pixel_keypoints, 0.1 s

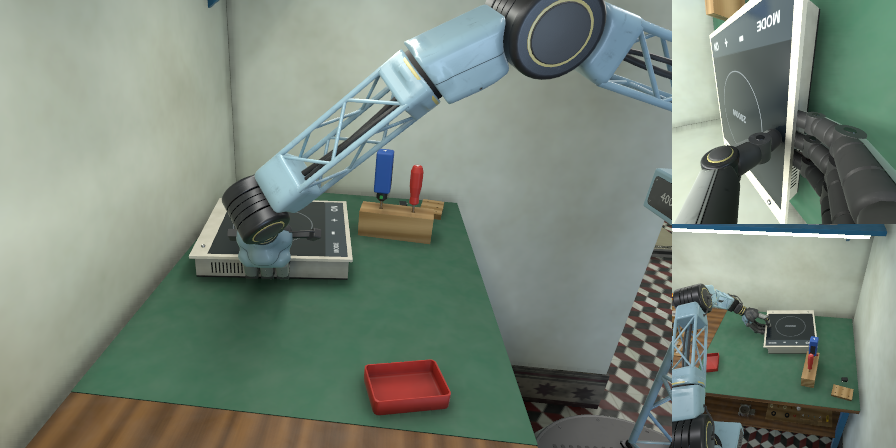R -137 63 979, -5 31 95, -1 95 -31, 6, tips 0 -15 174, 30 14 178, 0 14 178, -30 14 178. Base. Camera 557, 4 -90 -43

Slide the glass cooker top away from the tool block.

R430528473436545475435559476t500520491i500488495m500488495r500487494 B500500500
